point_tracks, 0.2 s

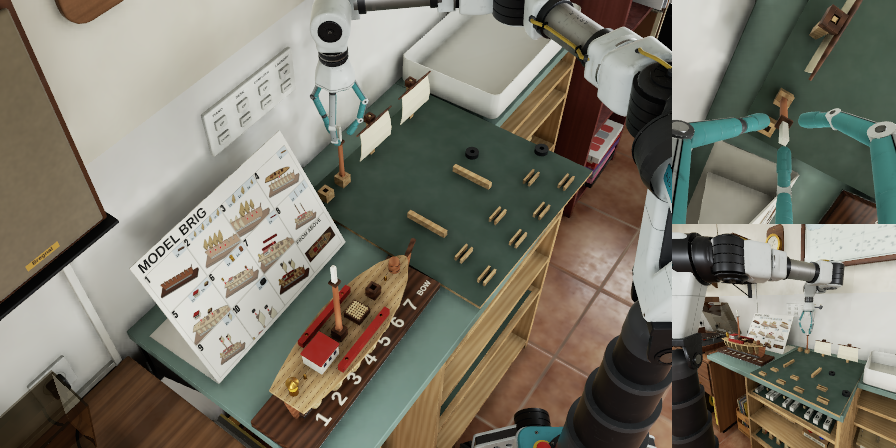R 7 -199 1639, 6 65 76, 77 46 -45, 34, tips 0 -23 199, 20 12 200, -20 12 200. Base. Camera 2112, -6 -64 -76
0: (335.1, 89.8, 1.548)
1: (328.9, 127.6, 1.651)
2: (347.8, 137.4, 1.627)
3: (0.000, -0.023, 0.199)
4: (0.020, 0.012, 0.200)
5: (-0.020, 0.012, 0.200)
base: (0.000, 0.000, 0.000)

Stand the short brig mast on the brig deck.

0: (336.1, 101.6, 1.573)
1: (329.8, 138.0, 1.676)
2: (348.4, 147.9, 1.652)
4: (0.021, 0.012, 0.200)
5: (-0.020, 0.012, 0.199)
